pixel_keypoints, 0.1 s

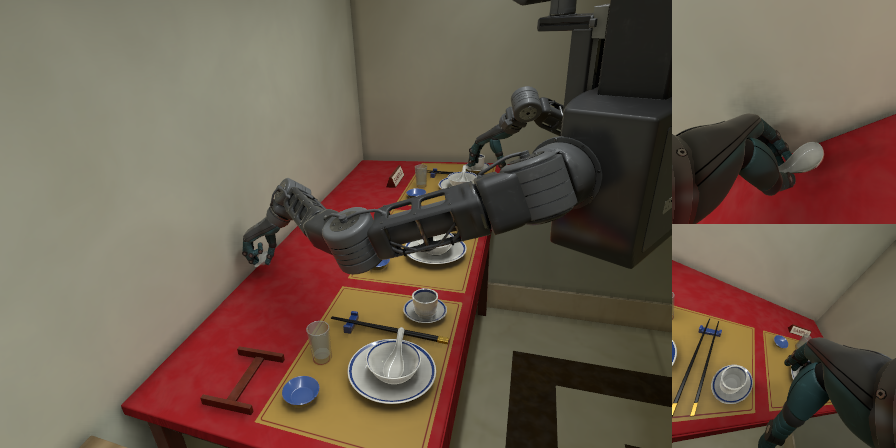R 462 -176 1385, 11 89 44, -60 -29 74, 96, tips 15 -12 123, 21 106 124, 4 106 125, -13 107 122. L -206 101 1258, 4 92 38, 100 0 -9, 14, tips 15 -32 124, 24 -63 126, 7 -59 125, -10 -40 59. Base. Camera 1435, -11 -89 -44

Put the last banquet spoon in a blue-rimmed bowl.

R650355500t500500500 L425487497433547497426547497t501493498i500504499m500502499r500500499 B500500500
